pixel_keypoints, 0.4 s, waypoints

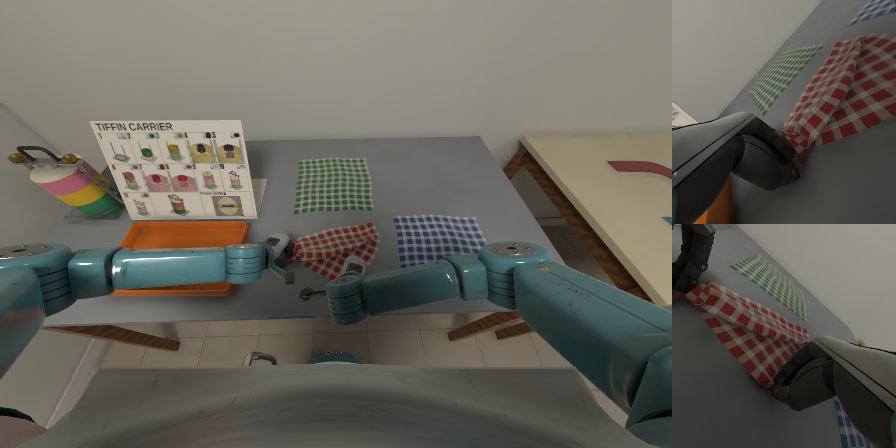R 39 158 618, 0 57 82, 31 -78 54, 0, tips 15 41 123, 21 55 124, 4 57 124. L -148 103 655, 1 57 82, -14 82 -56, 13, tips 15 -33 124, 21 -60 126, 4 -62 125. Base. Head 0 55. Camera 611, 0 -57 -82

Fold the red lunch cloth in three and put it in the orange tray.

R515558505512592500514578507t500498500i500501500m500501501 L439520504447556507450546498t501494498i500504498m500503499 B500500500 E500500
